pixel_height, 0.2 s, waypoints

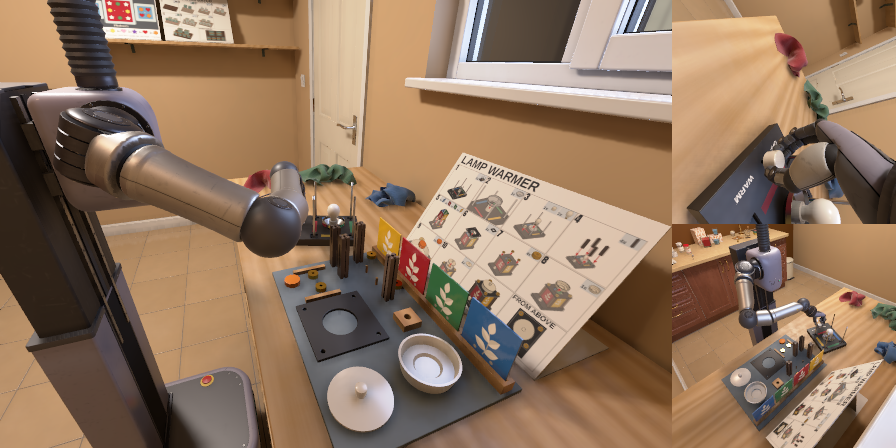R -96 406 805, 23 97 9, -10 -7 99, 17, tips 13 24 104, 20 54 105, 5 54 105, -9 36 47. Base. Camera 458, 1 47 88, 100 -2 0

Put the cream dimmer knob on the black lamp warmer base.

R299220042500500500485t501512497i499493498m500494498r500500500 B500500500
